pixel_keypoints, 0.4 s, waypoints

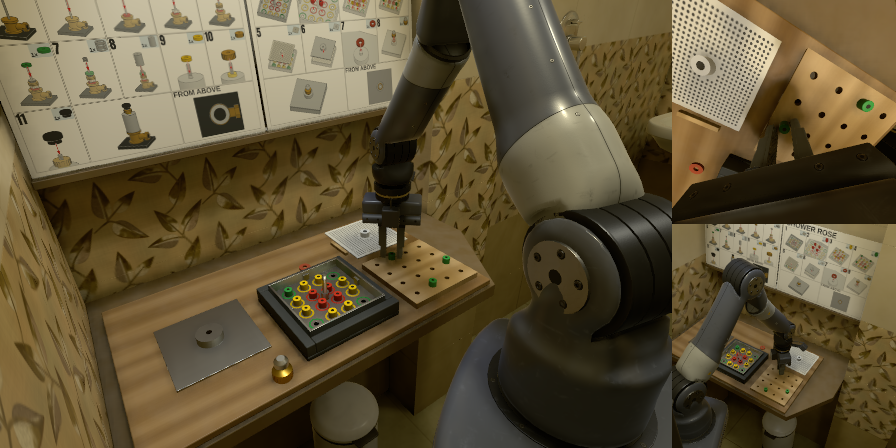R 114 55 840, 5 88 46, 98 5 -20, 21. Base. Camera 492, -5 -88 -47

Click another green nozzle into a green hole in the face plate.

R555462501549541499559542504 B500500500
